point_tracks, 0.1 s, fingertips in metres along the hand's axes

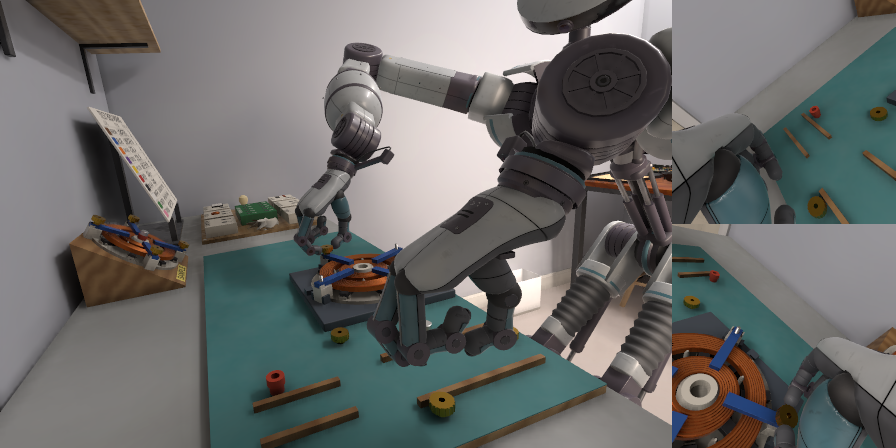R -21 57 785, 10 96 27, -83 23 -51, 13, tips 24 35 133, 26 81 135, 9 55 81. L 107 131 358, 9 96 25, 98 -13 14, 19, tips 24 -31 133, 25 -86 135, 9 -54 93. Base. Camera 313, -9 -97 -25
0: (319.1, 194.3, 0.753)
1: (331.7, 248.4, 0.793)
2: (318.5, 252.4, 0.777)
3 thumb: (0.024, 0.035, 0.133)
4 index: (0.026, 0.081, 0.135)
5 middle: (0.009, 0.055, 0.081)
10: (444.1, 240.2, 0.328)
11: (465.8, 356.1, 0.361)
12: (427.5, 363.7, 0.355)
13 thumb: (0.024, -0.031, 0.133)
14 index: (0.025, -0.086, 0.135)
15 middle: (0.009, -0.054, 0.093)
base: (0.000, 0.000, 0.000)

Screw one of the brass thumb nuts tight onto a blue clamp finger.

0: (318.4, 193.7, 0.754)
1: (329.6, 247.8, 0.795)
2: (319.4, 252.5, 0.772)
3 thumb: (0.025, 0.035, 0.132)
4 index: (0.026, 0.080, 0.135)
5 middle: (0.009, 0.055, 0.088)
10: (444.0, 240.9, 0.328)
11: (466.0, 356.8, 0.360)
12: (427.4, 364.6, 0.355)
13 thumb: (0.024, -0.030, 0.134)
14 index: (0.026, -0.086, 0.135)
